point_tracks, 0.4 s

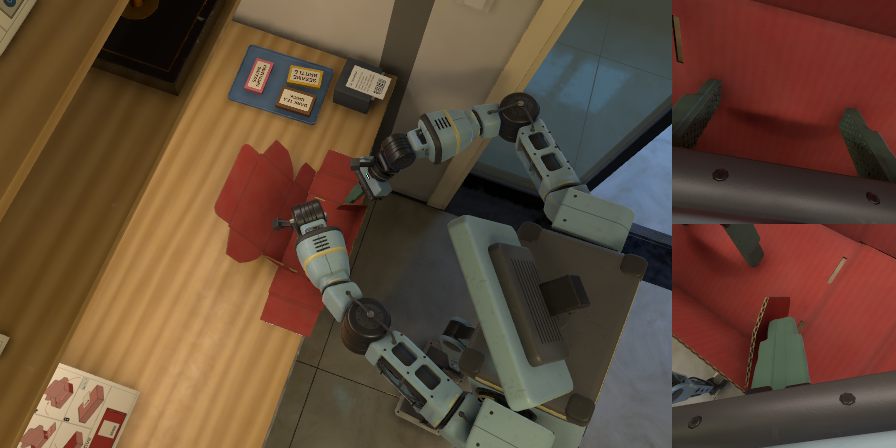R 39 -66 1653, -56 55 62, -43 -83 35, 0. L -61 58 1652, 2 37 93, 34 -88 34, 99. Base. Camera 1591, 7 -34 -94
0: (376.2, 171.9, 1.579)
1: (351.1, 201.7, 1.650)
2: (347.8, 195.6, 1.657)
10: (309.7, 228.5, 1.540)
11: (320.1, 225.1, 1.672)
12: (304.5, 264.4, 1.632)
base: (0.000, 0.000, 0.000)

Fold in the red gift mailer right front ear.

0: (377.2, 189.7, 1.576)
1: (351.5, 218.8, 1.646)
2: (348.6, 212.6, 1.654)
10: (309.6, 229.5, 1.548)
11: (320.1, 226.1, 1.679)
12: (304.4, 265.3, 1.639)
